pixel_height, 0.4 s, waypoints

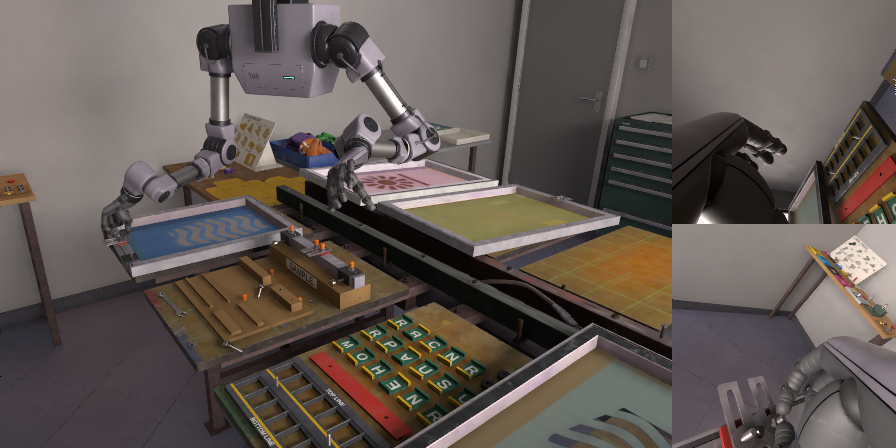R -676 626 1504, 1 100 -1, -95 1 30, 0, tips 14 35 108, 22 54 109, 5 44 66, -12 41 59, -27 38 54. L 37 386 1099, 29 74 -61, 71 26 65, 96, tips 15 12 123, 26 -105 124, 5 -106 125, -16 -106 122, -40 -102 103. Base. Camera 668, 0 36 93, 100 0 0

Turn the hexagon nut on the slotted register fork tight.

R119235041501547500500t502508497i499493496m500500497r500501498l500501498 L352204282500500500500 B500500500
